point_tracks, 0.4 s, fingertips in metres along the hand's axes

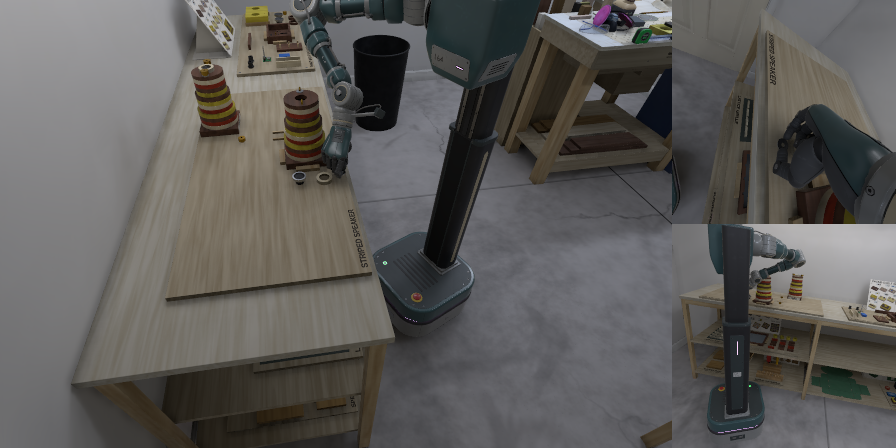R 17 -153 1124, 1 71 71, -30 68 -67, 7, tips 17 32 106, 18 63 108, 7 44 67, -10 42 60, -21 40 54. Base. Camera 1584, -1 -70 -71
0: (340.6, 138.2, 1.039)
1: (341.8, 170.0, 1.132)
2: (339.3, 175.1, 1.115)
3 thumb: (0.017, 0.032, 0.106)
4 index: (0.018, 0.063, 0.108)
5 middle: (0.007, 0.044, 0.067)
6 ring: (-0.010, 0.042, 0.060)
7 little: (-0.021, 0.040, 0.054)
base: (0.000, 0.000, 0.000)

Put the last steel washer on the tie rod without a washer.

0: (338.1, 119.1, 1.001)
1: (339.1, 153.8, 1.094)
2: (337.4, 158.4, 1.078)
3 thumb: (0.017, 0.033, 0.106)
4 index: (0.018, 0.061, 0.107)
6 ring: (-0.010, 0.042, 0.059)
7 little: (-0.022, 0.041, 0.053)
